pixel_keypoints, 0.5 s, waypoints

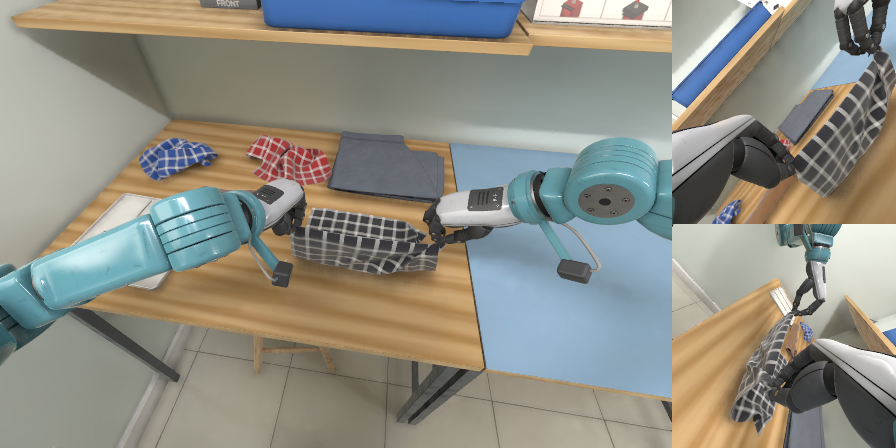R 182 21 495, 4 41 91, -95 -27 17, 0, tips 16 41 123, 21 56 125, 4 56 125. L -74 3 510, 4 42 91, -39 84 -37, 0, tips 14 -44 123, 20 -55 125, 4 -52 123. Base. Head 9 49. Camera 1331, 0 -66 -75

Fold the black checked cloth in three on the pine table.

R629526526610576510598571511t500506498i500494498m500498499 L439504526450562510455547513t502487495i500512495m500503499 B500500500
